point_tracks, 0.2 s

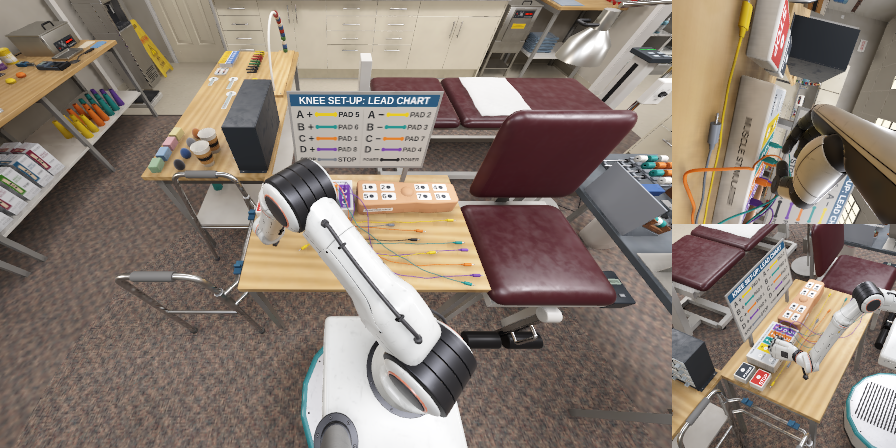R -90 -110 1012, 79 -16 60, -50 -74 45, 4, tips 24 48 155, 26 85 157, 9 62 106, -14 57 93, -30 55 84. Base. Head 0 54. Camera 864, 0 -58 -81
0: (287.8, 199.7, 0.940)
1: (314.9, 198.7, 1.007)
2: (312.2, 194.7, 1.017)
3: (0.024, 0.048, 0.155)
4: (0.026, 0.085, 0.157)
5: (0.009, 0.062, 0.106)
6: (-0.014, 0.057, 0.093)
7: (-0.030, 0.055, 0.084)
base: (0.000, 0.000, 0.000)
head: (0.001, 0.951)

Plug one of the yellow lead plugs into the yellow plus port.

0: (289.5, 199.1, 0.944)
1: (316.4, 198.2, 1.010)
2: (313.7, 194.2, 1.021)
3: (0.025, 0.047, 0.155)
4: (0.025, 0.085, 0.157)
7: (-0.031, 0.055, 0.085)
